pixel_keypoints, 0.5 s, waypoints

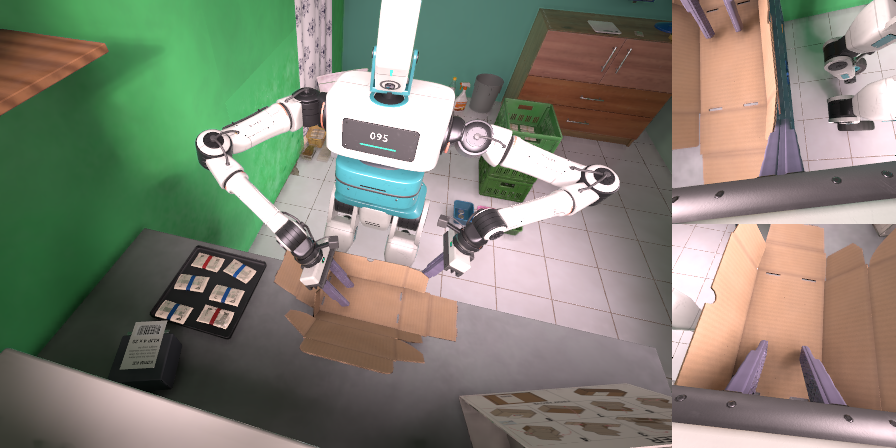R 29 197 969, 54 65 54, -24 73 -64, 50. L 254 153 989, -43 59 68, 22 -67 71, 0. Base. Camera 878, 2 -66 -75

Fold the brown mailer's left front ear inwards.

R486568508512586511505622506 L606562459574588458574600449 B500500500
